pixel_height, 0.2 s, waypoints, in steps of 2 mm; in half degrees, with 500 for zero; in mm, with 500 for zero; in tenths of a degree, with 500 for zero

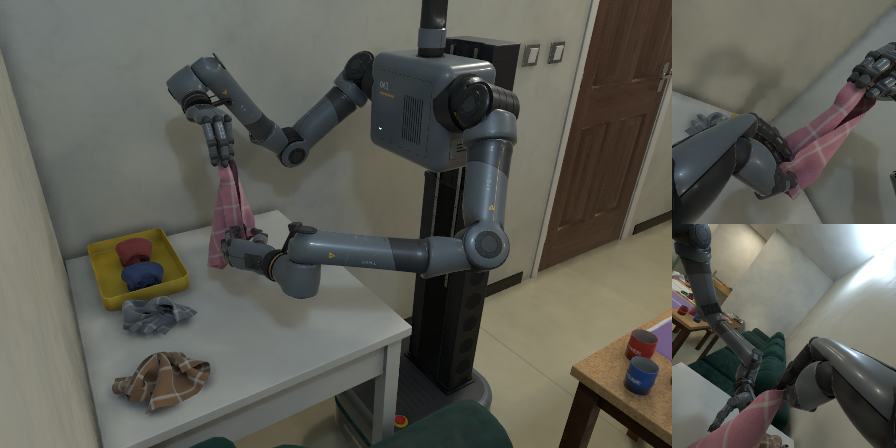R -230 346 982, 25 87 -42, 47 -48 -74, 0, tips 8 47 121, 23 42 122, 6 56 129, -13 48 121. L -201 514 959, -17 8 98, 99 1 17, 21, tips 17 -28 124, 25 -65 125, 6 -65 124, -14 -66 121. Base. Camera 1477, 0 46 89, 100 0 0

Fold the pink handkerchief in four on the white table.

R226157566t513531483i499484491m500480488r500501500 L244232482500500500499t500500500i500500500m500500500r500500500 B500500500
